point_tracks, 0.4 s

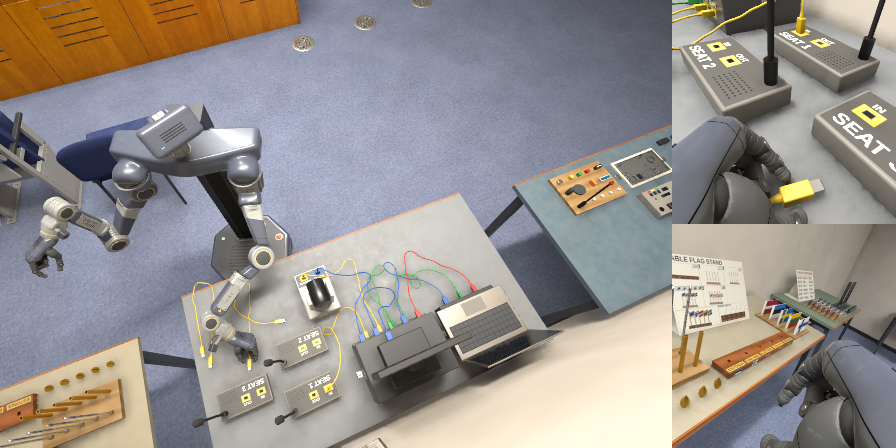R -1010 169 1207, 0 80 60, -70 43 -57, 18, tips 15 24 124, 15 70 126, 6 44 74, -10 40 66, -21 39 59. L -348 546 1359, 5 89 45, -100 8 -4, 15, tips 15 -26 124, 15 -68 125, 6 -44 74, -10 -40 66, -21 -39 60. Base. Camera 1477, 0 -43 -90
0: (32.9, 244.8, 1.135)
1: (57.0, 267.8, 1.218)
2: (44.6, 273.2, 1.196)
3: (0.015, 0.024, 0.124)
4: (0.015, 0.070, 0.126)
5: (0.006, 0.044, 0.074)
6: (-0.010, 0.040, 0.066)
7: (-0.021, 0.039, 0.059)
10: (242.8, 337.0, 1.305)
11: (243.6, 359.7, 1.359)
12: (252.4, 358.8, 1.360)
13: (0.015, -0.026, 0.124)
14: (0.015, -0.068, 0.125)
15: (0.006, -0.044, 0.074)
16: (-0.010, -0.040, 0.066)
17: (-0.021, -0.039, 0.060)
base: (0.000, 0.000, 0.000)

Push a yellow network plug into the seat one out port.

0: (32.9, 244.8, 1.135)
1: (57.1, 267.8, 1.218)
2: (44.5, 273.2, 1.196)
6: (-0.010, 0.041, 0.066)
10: (242.8, 337.0, 1.306)
11: (245.2, 359.5, 1.359)
12: (250.9, 358.9, 1.360)
13: (0.015, -0.035, 0.125)
14: (0.016, -0.059, 0.126)
17: (-0.021, -0.039, 0.059)
